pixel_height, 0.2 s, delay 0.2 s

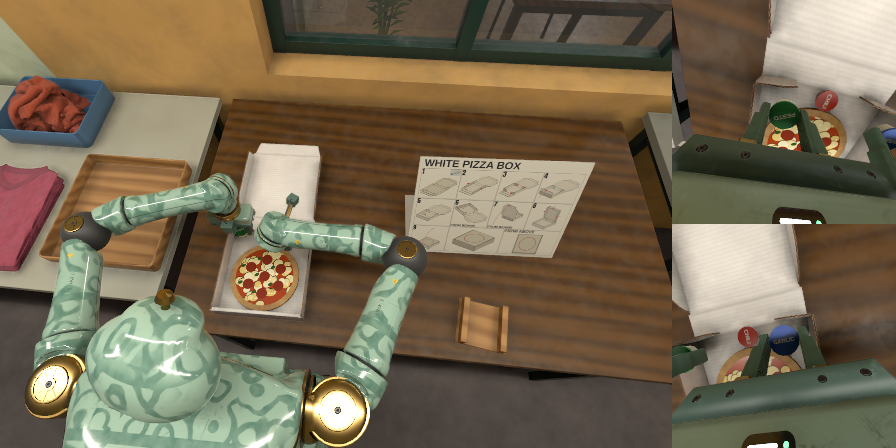R -148 910 405, 5 92 39, 100 -1 -9, 38. L -298 914 419, -1 100 0, 100 1 -8, 38. Base. Camera 997, -3 90 43, 100 3 0

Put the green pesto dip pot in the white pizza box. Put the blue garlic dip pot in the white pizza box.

R294238047501500501498 L244234044500500500498 B500500500
